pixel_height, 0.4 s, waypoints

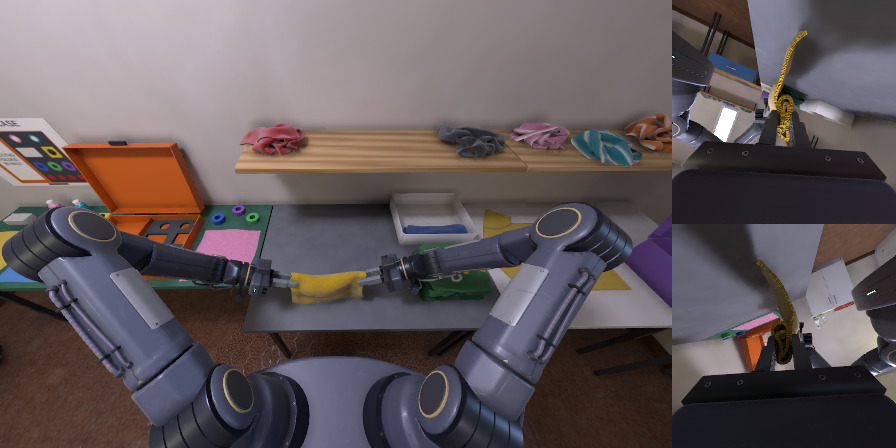R 81 640 343, -93 38 -4, -8 -29 -96, 21. L -135 639 335, 92 38 4, -16 29 94, 17. Base. Head 0 48. Camera 774, 0 74 67, 100 0 0

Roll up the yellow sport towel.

R359262133525489502498 L293264132525510501498 B500500500 E501500
